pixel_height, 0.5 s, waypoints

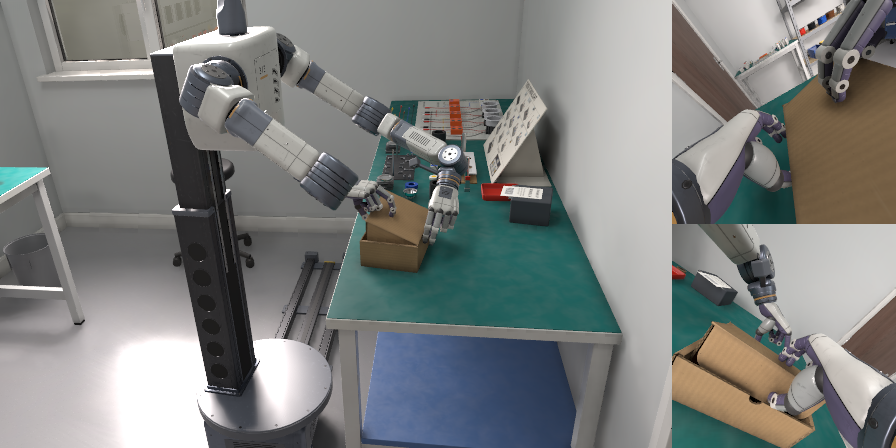R 82 658 1373, 47 87 -16, 82 -49 -28, 51, tips 15 15 124, 24 81 126, 7 81 125, -10 40 66, -21 39 60. L 209 709 1341, -25 95 -18, 18 23 96, 51, tips 14 -14 124, 24 -80 125, 6 -80 125, -10 -41 66, -22 -39 60. Base. Camera 764, -2 44 90, 100 6 0

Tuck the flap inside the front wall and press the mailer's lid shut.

R376216102504500511504t500498500i500503500m499503500r500500500l500500500 L428235054499499500501t505502500i500500500m499500500r500500501l501500499 B500500500
